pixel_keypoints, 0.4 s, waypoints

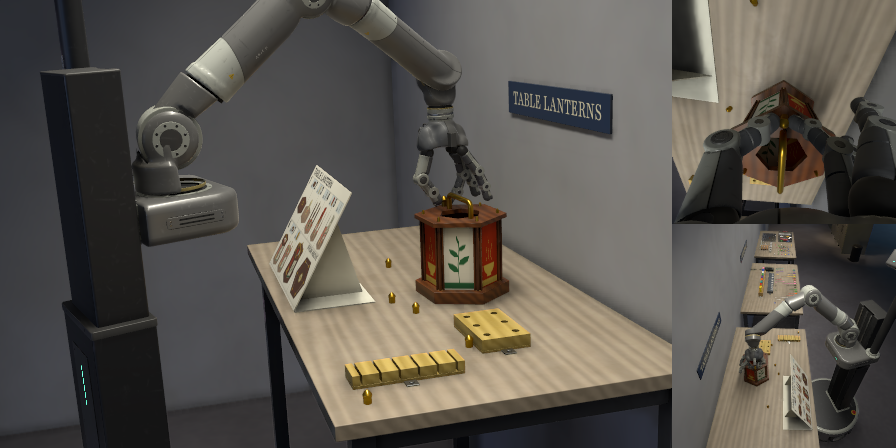R 248 -65 1968, 7 97 23, 95 -13 28, 9, tips 0 -17 175, 30 95 176, 0 15 177, -30 95 176. Base. Camera 614, -6 -97 -23

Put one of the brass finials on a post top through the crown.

R604381500602460501610458500t500521490i500500500m500466482r500501500 B500500500
